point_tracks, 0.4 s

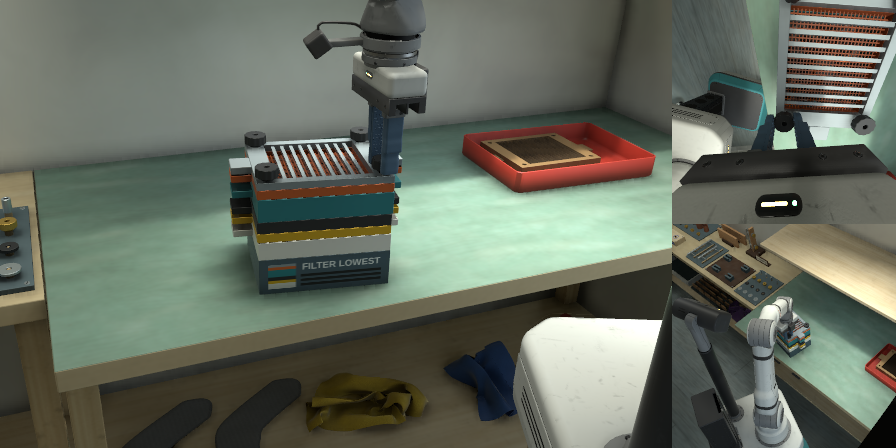R 58 -80 900, -3 90 44, -35 -42 83, 26. Camera 1302, 3 -89 -45
0: (388.1, 60.7, 0.847)
1: (390.2, 164.8, 0.881)
2: (374.8, 151.6, 0.919)

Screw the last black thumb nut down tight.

0: (388.0, 59.9, 0.847)
1: (374.4, 165.8, 0.874)
2: (389.8, 149.5, 0.926)
